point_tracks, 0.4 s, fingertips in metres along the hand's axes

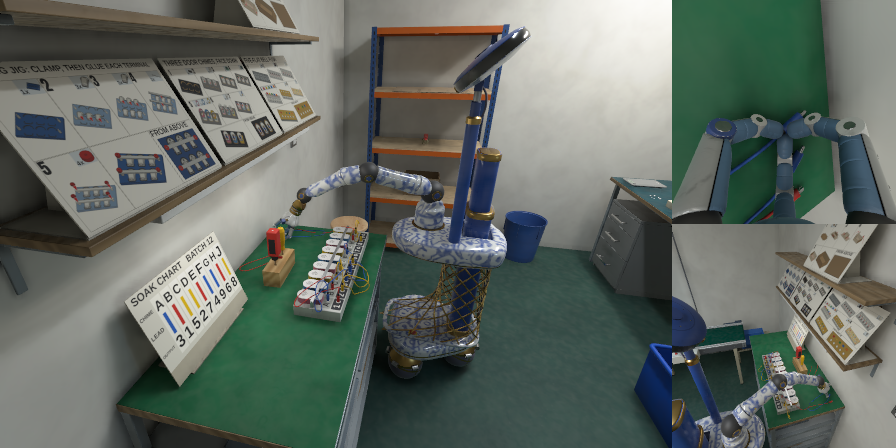R -278 66 1779, -50 81 31, -55 -57 61, 6, tips 0 -10 132, 11 6 131, -8 6 133. Base. Camera 837, 0 -90 -43
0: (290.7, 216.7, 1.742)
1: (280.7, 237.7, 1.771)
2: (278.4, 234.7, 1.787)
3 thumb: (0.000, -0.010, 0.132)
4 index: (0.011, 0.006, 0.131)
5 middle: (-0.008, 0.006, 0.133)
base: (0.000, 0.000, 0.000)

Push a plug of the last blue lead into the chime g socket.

0: (290.2, 210.9, 1.728)
1: (279.9, 231.8, 1.758)
2: (278.1, 229.5, 1.771)
3 thumb: (0.000, -0.005, 0.130)
4 index: (0.006, 0.004, 0.129)
5 middle: (-0.001, 0.001, 0.128)
